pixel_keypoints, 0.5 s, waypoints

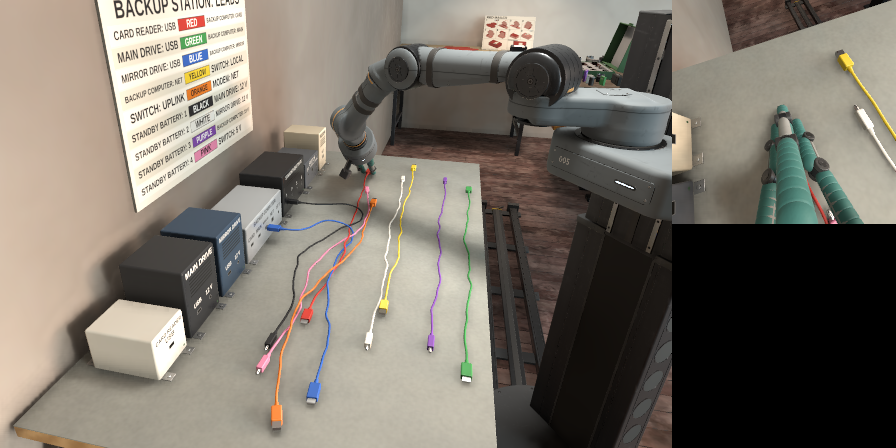R 100 -173 1523, 24 28 93, 93 -34 -14, 20. Base. Camera 552, 1 -89 -45

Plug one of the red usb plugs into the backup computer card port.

R526373475525398479534393481 B500500500
